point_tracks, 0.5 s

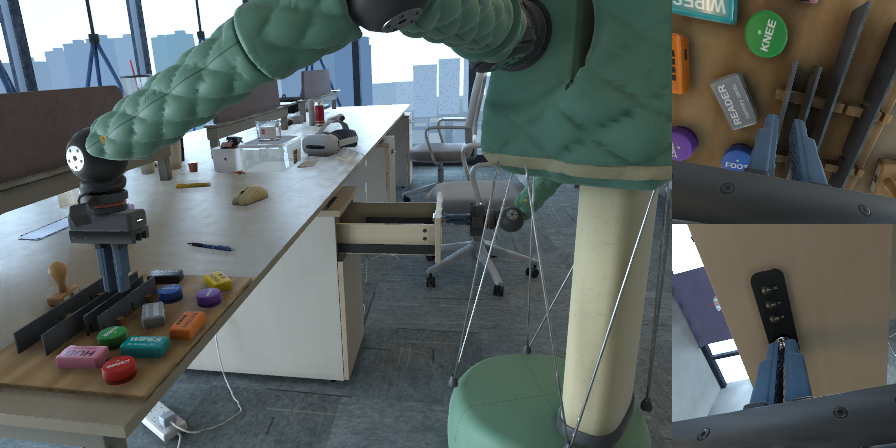R 398 -17 1805, -98 -1 21, 5 95 29, 4. L -357 97 835, 4 97 22, -98 -1 21, 14. Base. Camera 1140, -5 -95 -29
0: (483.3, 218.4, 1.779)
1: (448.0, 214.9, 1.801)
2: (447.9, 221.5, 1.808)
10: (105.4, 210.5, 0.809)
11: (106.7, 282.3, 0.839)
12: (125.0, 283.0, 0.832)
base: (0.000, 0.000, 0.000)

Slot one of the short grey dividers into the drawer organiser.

0: (483.6, 218.4, 1.779)
1: (448.2, 215.4, 1.802)
2: (448.1, 220.9, 1.807)
10: (107.5, 229.4, 0.811)
11: (111.4, 298.0, 0.850)
12: (129.5, 299.0, 0.843)
